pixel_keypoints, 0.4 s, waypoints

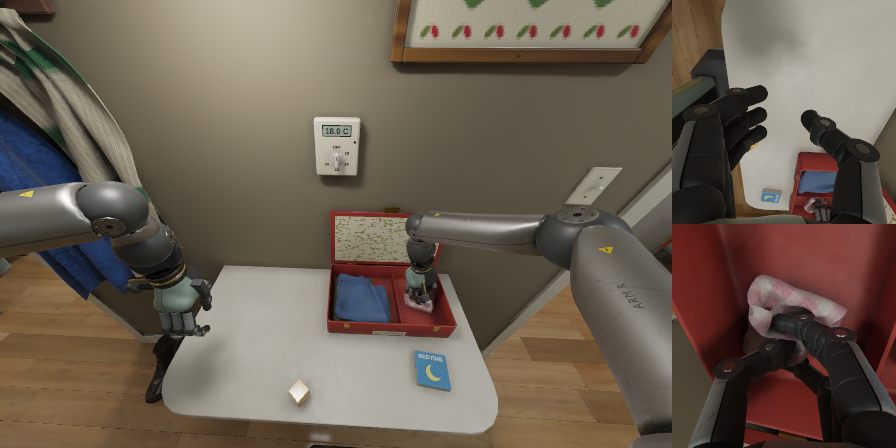R 292 241 767, 24 75 61, -97 15 19, 0, tips 0 2 139, 23 -1 142, 0 17 149, -23 -4 141. L -311 211 514, 0 77 64, 5 -64 77, 34, tips 0 26 145, 23 -25 147, 0 -25 147, -23 -25 146. Base. Camera 715, 0 -77 -64

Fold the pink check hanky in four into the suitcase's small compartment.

R584562468589596470583597470t500504499i500501501m500481493r500503502 L340590496371617503357655494t500499500i500500500m500500500r500500500 B500500500
